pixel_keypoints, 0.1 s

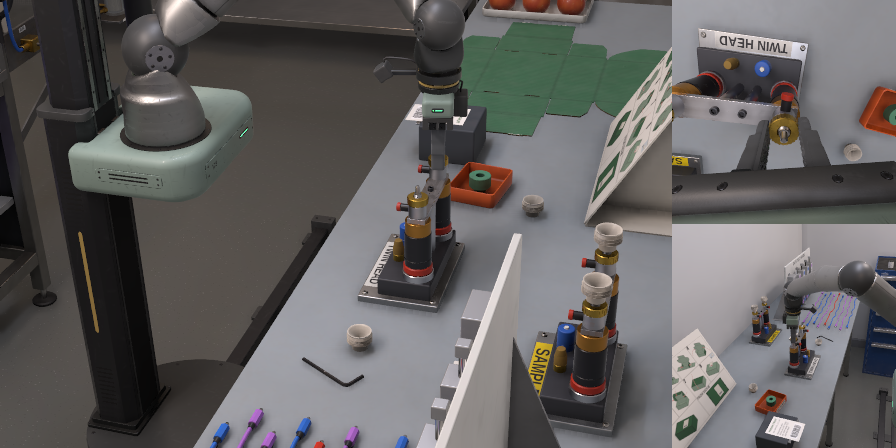R 164 -107 1793, 4 86 50, 10 -50 86, 29. Base. Camera 999, -4 -86 -50

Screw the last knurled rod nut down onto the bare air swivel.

R601296500599412497602386503 B500500500
